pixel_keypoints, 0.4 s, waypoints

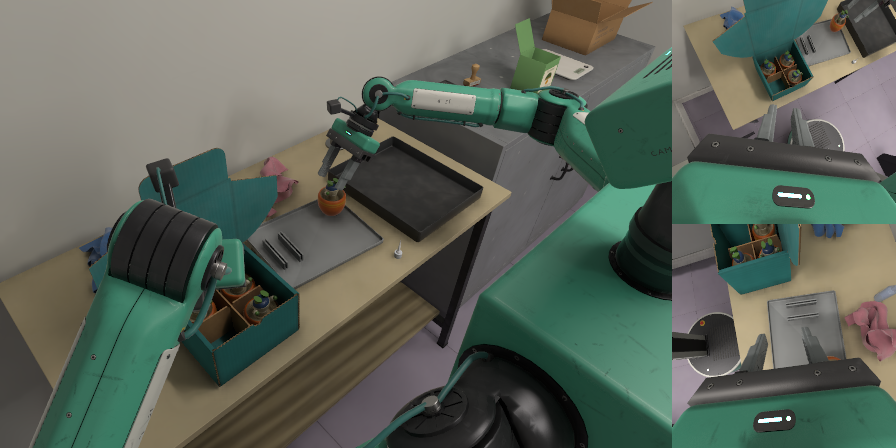R -9 -104 1121, -48 84 27, -63 -54 55, 51. L -164 66 617, -11 21 97, 99 -7 13, 22. Base. Camera 906, 4 -74 -68

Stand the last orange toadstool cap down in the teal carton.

R525343581510419581491398578 L350559500 B500500500
